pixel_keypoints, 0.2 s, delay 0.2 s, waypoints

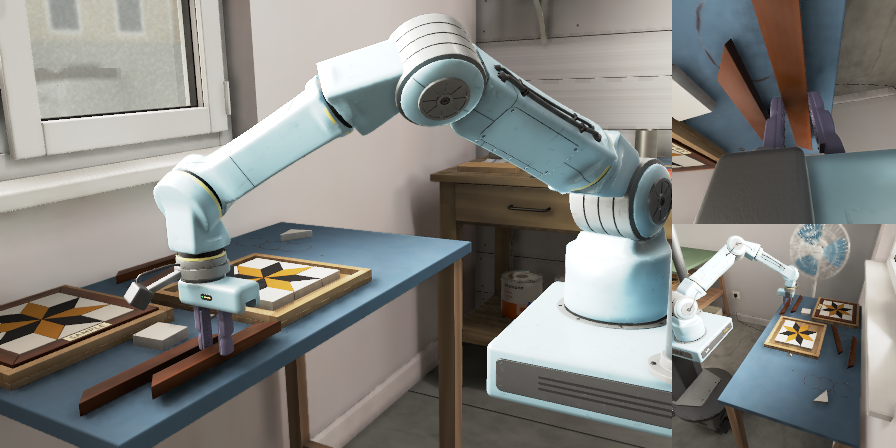R -166 152 889, 4 98 21, 83 8 -55, 24. Camera 1146, -4 -98 -22

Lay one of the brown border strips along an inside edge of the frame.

R363518495362648495382654498
